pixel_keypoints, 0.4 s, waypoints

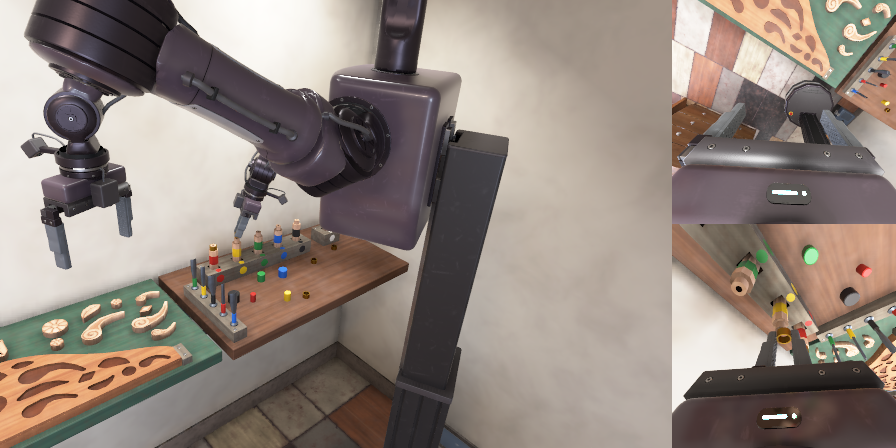R -295 22 1339, -41 86 31, 25 43 -87, 20. L -383 31 705, -9 90 43, 36 -37 86, 110. Base. Camera 765, 9 -90 -43

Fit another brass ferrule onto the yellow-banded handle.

R415458503401505499402512507 L250422499292505500225555499 B500500500
